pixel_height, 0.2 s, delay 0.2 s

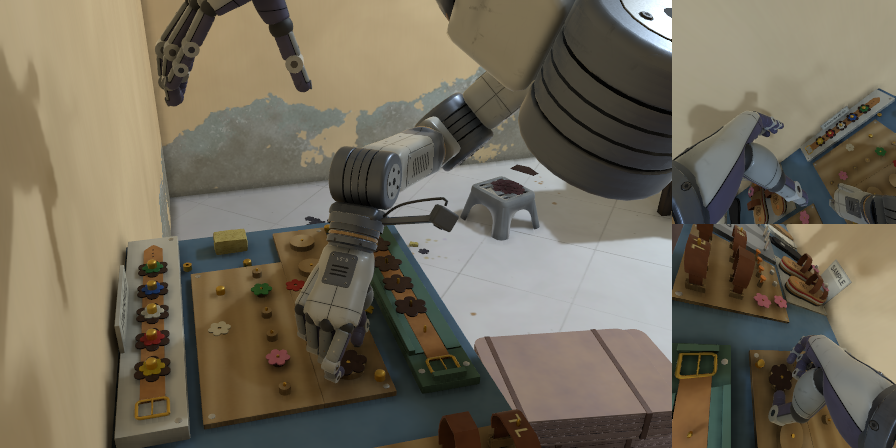R 6 537 633, 0 100 0, -37 0 -93, 29, tips 16 17 107, 16 77 108, 7 44 74, -10 40 66, -22 39 60. L -93 191 625, 0 100 0, 99 0 14, 96, tips 15 12 123, 21 -106 124, 4 -106 125, -13 -107 122, -28 -104 102. Base. Camera 546, -1 48 88, 100 1 0

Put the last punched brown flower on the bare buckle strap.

R347364005500500500501t500500500i499499500m500500500l500500500 L239082355 B500500500
